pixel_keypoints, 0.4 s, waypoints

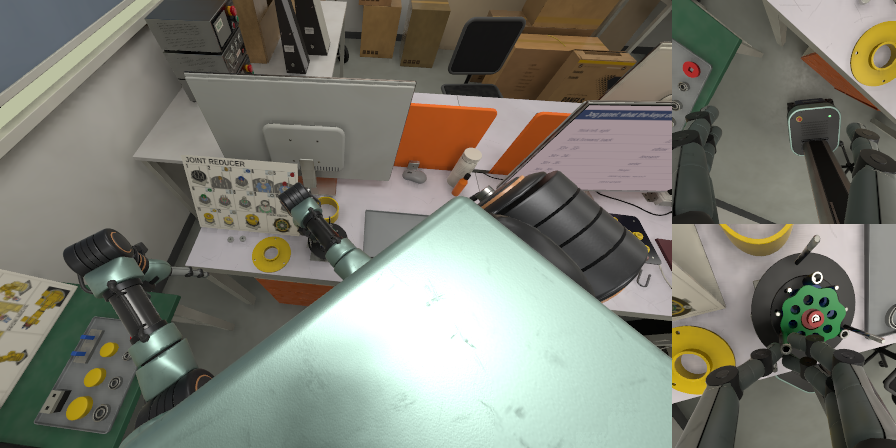R -77 44 847, 13 47 87, 95 18 -24, 0, tips 0 -9 146, 12 11 147, -12 5 145. L -430 169 643, 0 49 87, 88 -41 23, 126, tips 0 75 145, 12 -74 147, -12 -74 147. Base. Camera 886, 0 -49 -87

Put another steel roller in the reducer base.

R469491493477515492479516495t500506497i500494498m500500500 L309572499367574500311612500 B500500500
